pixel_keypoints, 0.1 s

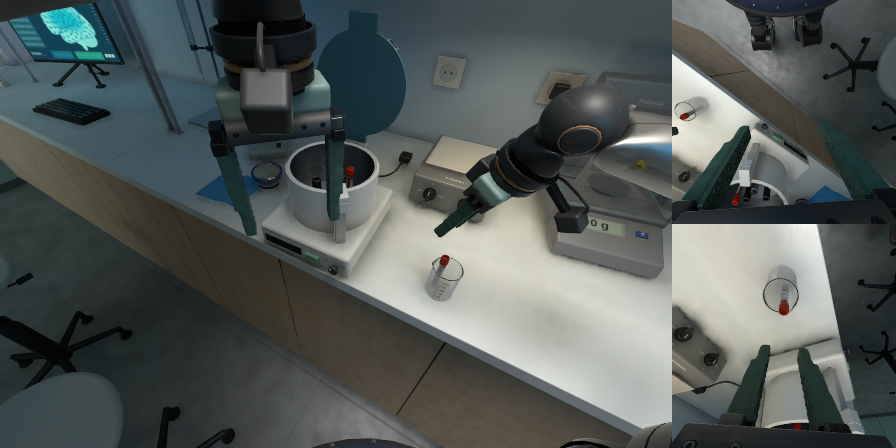R 196 2 473, -20 45 87, -84 38 -39, 32. L -48 -9 304, 0 71 70, -97 18 -18, 80. Camera 514, 0 -71 -70

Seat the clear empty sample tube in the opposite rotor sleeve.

R664473542624516532604533533 L439320501
